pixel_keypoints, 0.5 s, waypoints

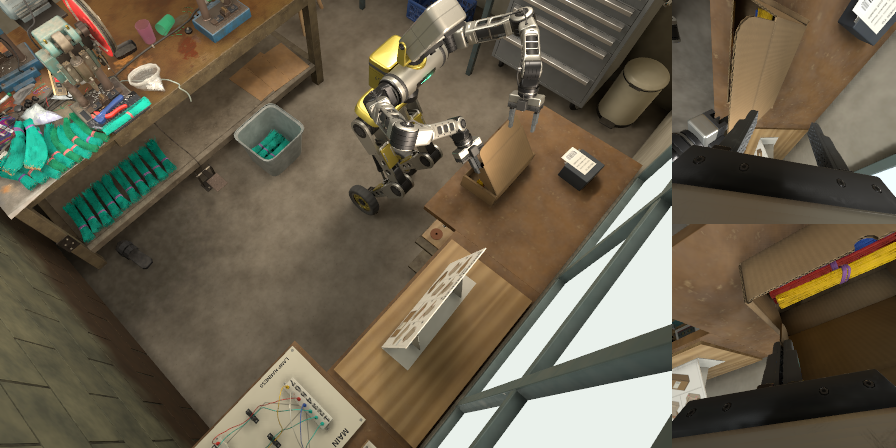R 557 -213 1788, 53 74 41, 77 -62 12, 2. L 683 -360 1677, 9 80 60, 77 33 -55, 70. Base. Camera 1697, -5 -42 -91

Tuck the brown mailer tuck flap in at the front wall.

R627381500639419501641417500 L671335505677386503653375506 B500500500
